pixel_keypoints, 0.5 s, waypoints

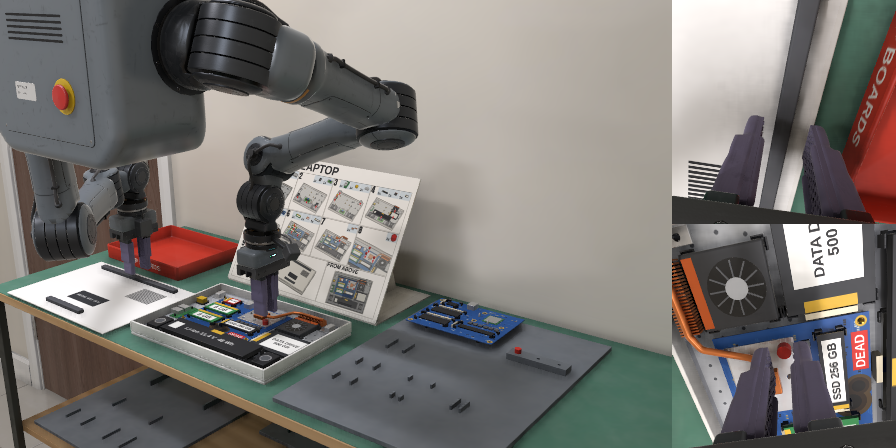R -134 157 1567, 2 96 30, -62 24 -75, 16. L -443 93 1840, 2 95 30, 64 -24 73, 31. Base. Camera 671, -2 -95 -30

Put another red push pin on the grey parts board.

R427548504437633504424642504 L297484500 B500500500
